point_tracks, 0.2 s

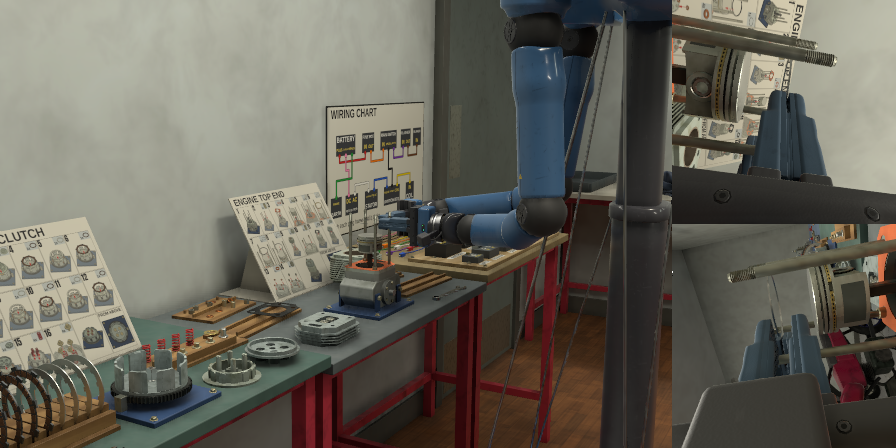R 125 -5 2172, -70 12 -71, 0 99 16, 13. L 122 -2 2115, -91 -7 41, 0 -99 -17, 1. Base. Camera 1349, 0 -99 -17
0: (414.2, 215.9, 2.257)
1: (384.3, 214.8, 2.170)
2: (384.2, 227.6, 2.175)
10: (430.3, 225.8, 2.066)
11: (384.1, 218.1, 2.113)
12: (384.0, 226.3, 2.117)
base: (0.000, 0.000, 0.000)

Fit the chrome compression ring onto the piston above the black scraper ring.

0: (411.7, 216.4, 2.249)
1: (381.6, 215.3, 2.162)
2: (381.5, 228.2, 2.168)
10: (430.2, 228.7, 2.067)
11: (384.0, 221.1, 2.114)
12: (383.9, 229.1, 2.118)
